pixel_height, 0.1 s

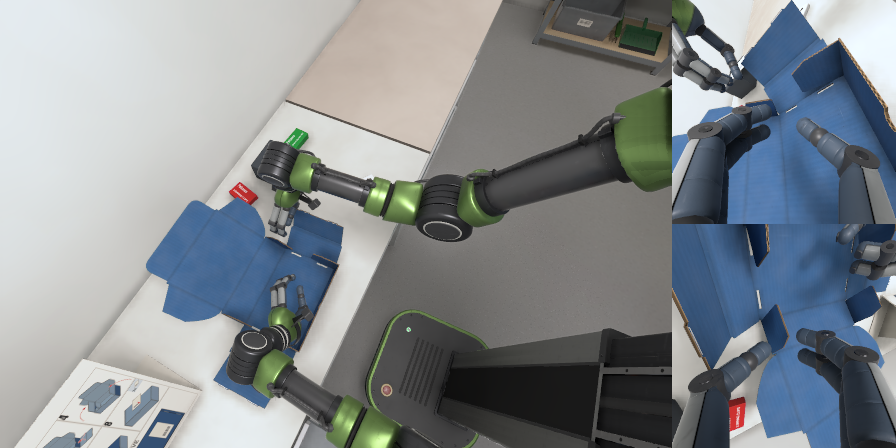R -169 762 353, -25 88 -40, -34 -47 -81, 26, tips 0 -22 146, 12 21 147, -12 21 147. L -140 795 197, 6 43 90, 54 74 -39, 26, tips 0 22 146, 12 -21 146, -12 -21 146. Base. Camera 903, -4 91 42, 100 4 0

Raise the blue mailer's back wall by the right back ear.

R277232130513495493501t500500500i500500500m500501500 L292283096500516516501t500500500i500499500m500499500 B500500500
